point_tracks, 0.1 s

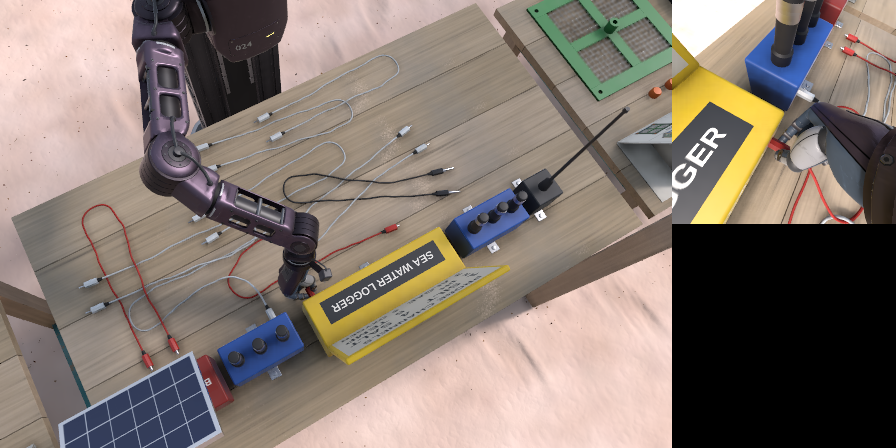R -54 145 1198, 47 36 81, -80 57 21, 0, tips 9 33 103, 13 52 105, 6 38 53, -9 36 47, -18 35 43. Base. Camera 1231, 6 -31 -95
0: (278.8, 275.0, 1.101)
1: (313.3, 288.4, 1.196)
2: (306.0, 293.5, 1.200)
3: (0.009, 0.033, 0.103)
4: (0.013, 0.052, 0.105)
5: (0.006, 0.038, 0.053)
6: (-0.009, 0.036, 0.047)
7: (-0.018, 0.035, 0.043)
base: (0.000, 0.000, 0.000)

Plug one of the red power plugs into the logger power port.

0: (278.5, 274.2, 1.101)
1: (313.1, 287.6, 1.196)
2: (305.7, 292.7, 1.200)
3: (0.011, 0.040, 0.101)
4: (0.015, 0.043, 0.103)
5: (0.006, 0.037, 0.053)
6: (-0.009, 0.036, 0.046)
7: (-0.018, 0.034, 0.044)
base: (0.000, 0.000, 0.001)
